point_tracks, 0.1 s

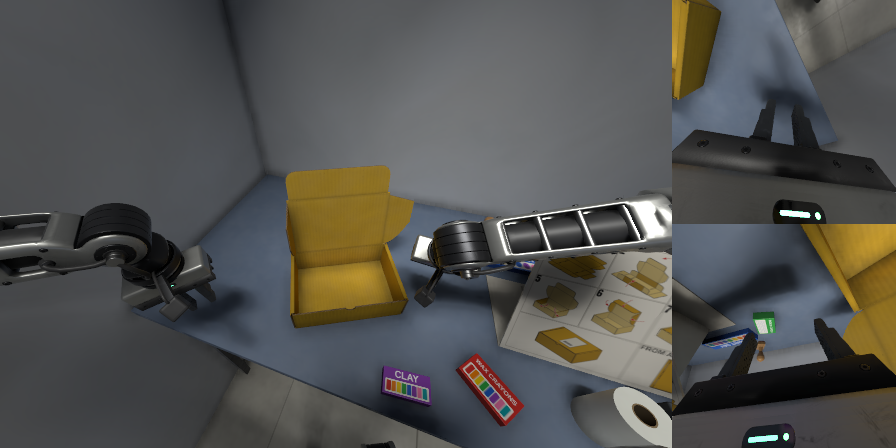R 226 86 506, 25 26 93, -91 -26 32, 80. L -261 146 433, 2 63 77, -88 38 -29, 24. Base. Head -4 45. Camera 543, 0 -71 -70
0: (446.1, 253.8, 0.394)
1: (459.3, 268.4, 0.489)
2: (412.4, 254.2, 0.522)
10: (161.9, 268.7, 0.340)
11: (187.8, 303.8, 0.427)
12: (211.8, 292.9, 0.440)
base: (0.000, 0.000, 0.000)
head: (-0.071, 0.779)

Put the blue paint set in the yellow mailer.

0: (447.3, 247.5, 0.409)
1: (465.1, 266.4, 0.495)
2: (420.0, 248.1, 0.538)
10: (158.9, 270.4, 0.338)
11: (183.9, 305.1, 0.424)
12: (208.4, 294.6, 0.438)
